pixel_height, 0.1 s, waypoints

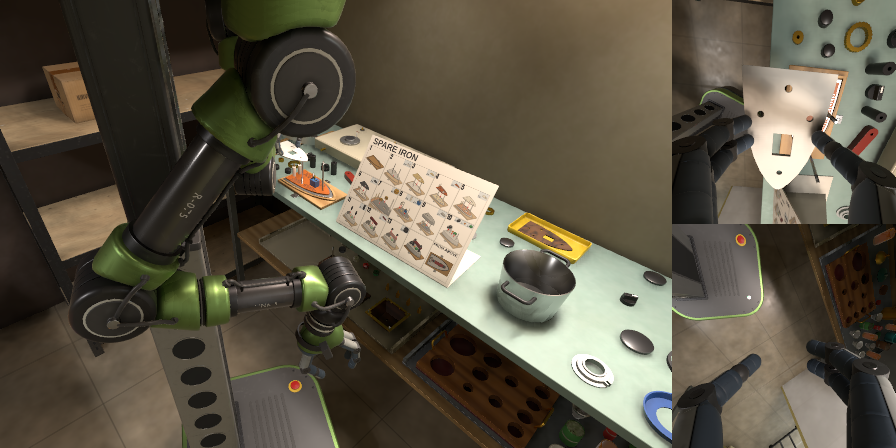R 31 734 513, 29 95 11, 89 -31 33, 49, tips 0 -34 146, 12 32 147, -12 32 147. L -133 601 1268, 2 100 -3, 72 0 69, 63, tips 0 39 145, 12 -43 146, -12 -40 147. Base. Camera 775, 3 59 81, 100 -4 0

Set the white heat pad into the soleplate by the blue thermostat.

R334364041500500500501t500500500i500500500m500500500 L292146173501500500485t500480496i500517498m500517498 B501500500
